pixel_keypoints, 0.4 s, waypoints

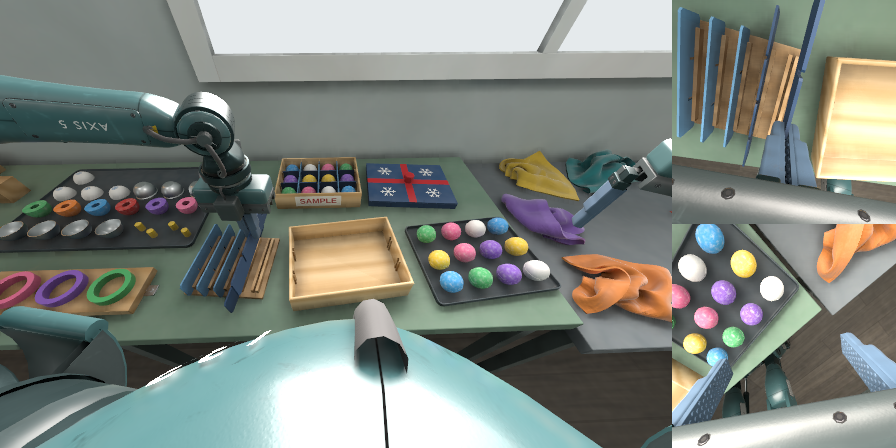R 428 12 322, 0 68 74, 88 35 -32, 110. L -163 15 437, 0 67 74, 100 2 -2, 2. Base. Head 8 48. Camera 460, 0 -67 -74

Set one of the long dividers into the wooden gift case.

R884400500 L423421486443497494435502483 B500500500
